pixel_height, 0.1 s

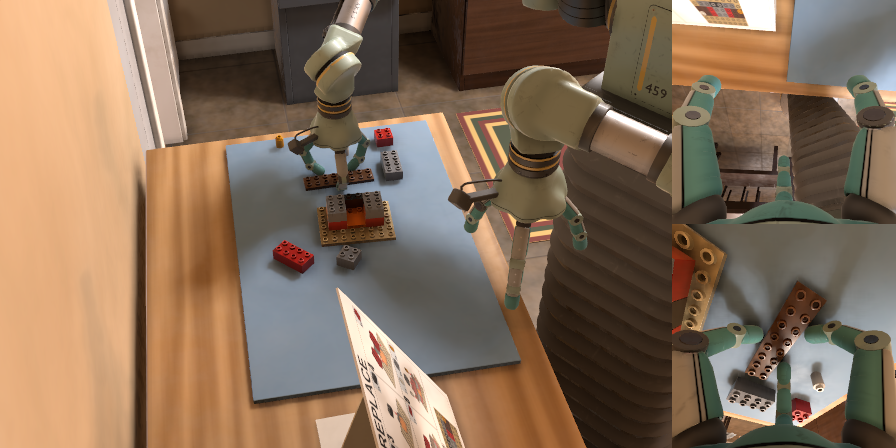R -40 1053 1287, -1 100 0, -17 0 99, 51, tips 0 -34 136, 29 17 136, -29 17 136. L 206 821 835, 0 100 0, -69 0 72, 142, tips 0 82 147, 71 -41 147, -71 -41 147. Base. Camera 1066, -3 67 74, 100 4 0

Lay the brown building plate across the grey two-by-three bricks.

R337177011500500500495t500501500i497498499m503498499 L520253245500500500500 B500500500
